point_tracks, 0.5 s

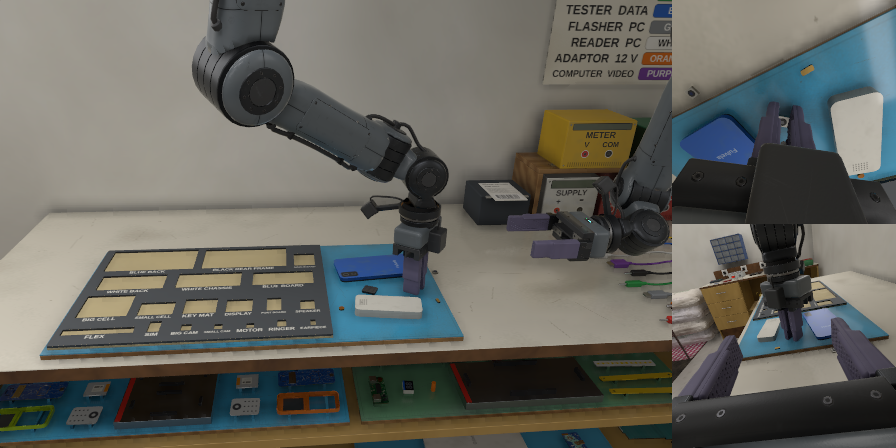R 329 20 917, -100 2 -9, -9 -41 91, 94. L 139 106 942, -1 91 41, -52 35 -78, 12. Base. Camera 499, 1 -91 -40
0: (591.5, 232.8, 0.927)
1: (539.9, 249.6, 0.865)
2: (512.3, 221.4, 0.969)
10: (417.8, 221.1, 0.893)
11: (409.4, 287.0, 0.929)
12: (416.8, 279.0, 0.955)
base: (0.000, 0.000, 0.000)

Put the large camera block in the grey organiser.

0: (591.4, 232.7, 0.928)
1: (539.9, 249.4, 0.865)
2: (512.2, 221.2, 0.969)
10: (417.6, 213.0, 0.886)
11: (409.5, 279.3, 0.924)
12: (416.2, 272.2, 0.947)
